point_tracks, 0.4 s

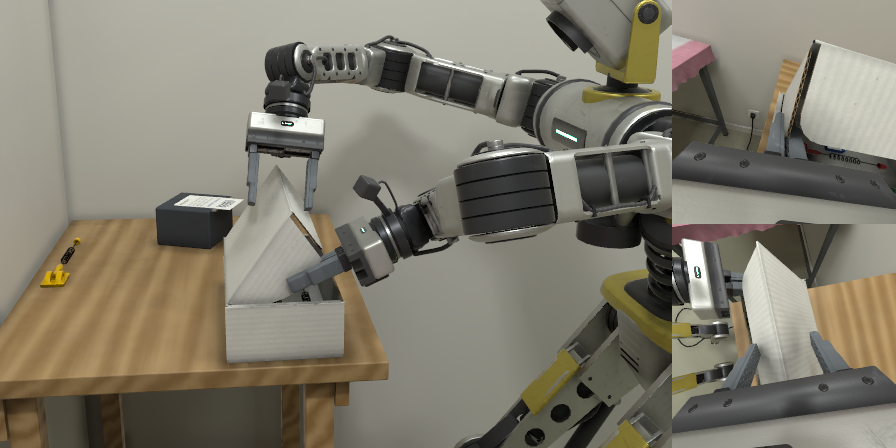R -80 -36 1147, -5 97 -23, -98 -9 -16, 70. L -51 74 1045, -90 43 -1, -15 -30 94, 2. Base. Camera 485, 1 -96 -29
0: (285.0, 119.7, 1.175)
1: (310.5, 201.1, 1.154)
2: (248.2, 195.1, 1.140)
10: (378.7, 240.7, 1.046)
11: (295.1, 276.6, 1.056)
12: (296.9, 282.9, 1.035)
base: (0.000, 0.000, 0.000)

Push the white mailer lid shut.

0: (280.6, 124.7, 1.176)
1: (297.1, 204.3, 1.153)
2: (258.8, 202.3, 1.145)
10: (379.3, 240.5, 1.046)
11: (295.6, 276.1, 1.057)
12: (297.4, 282.6, 1.035)
